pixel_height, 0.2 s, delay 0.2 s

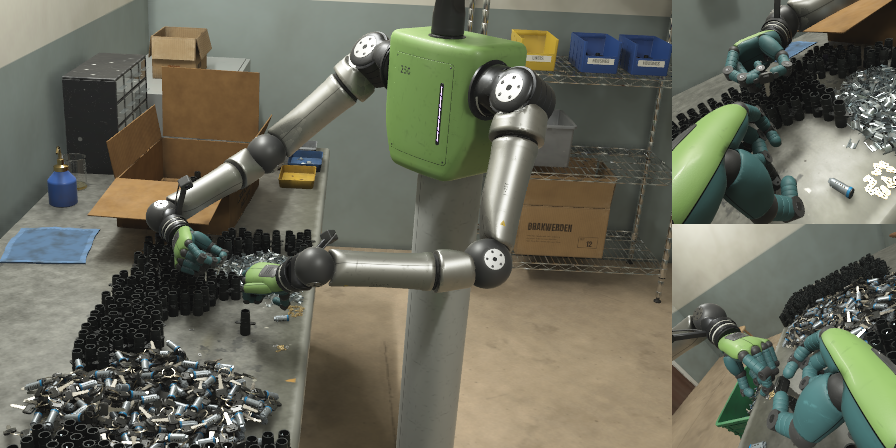R -199 736 1657, 90 34 -28, -25 -15 -96, 8, tips 17 30 107, 18 62 108, 6 45 64, -10 42 57, -22 42 52. L -112 794 1609, -7 88 46, 89 26 -36, 21, tips 16 -22 106, 17 -73 108, 6 -43 74, -10 -40 66, -22 -39 59. Camera 865, 2 36 93, 100 -4 0

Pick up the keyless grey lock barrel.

R224261129500500500492t500503498i501496498m500500500r500500500l501499500 L272297065466539524497t500498500i500503500m500499499r500500501l500500499
